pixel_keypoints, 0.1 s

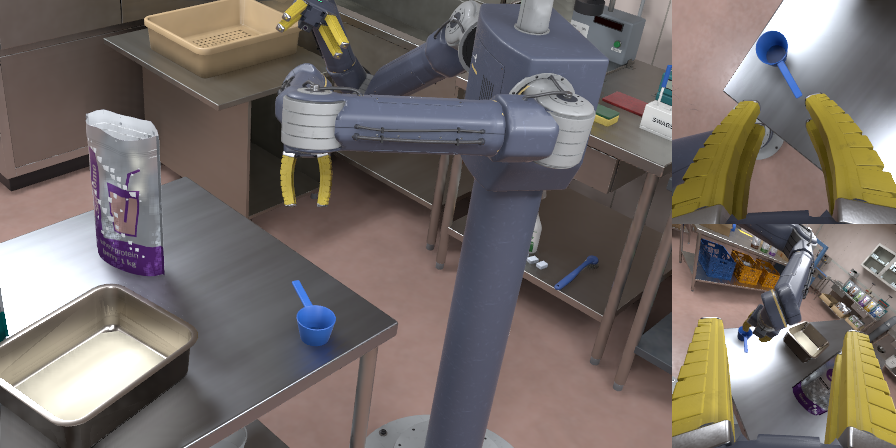R -51 -407 1900, 1 66 -75, -88 -36 -32, 110. L -61 -41 1797, 0 100 2, -100 -1 8, 47. Camera 1163, 7 -84 -54

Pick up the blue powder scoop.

L462421511452508503481505510
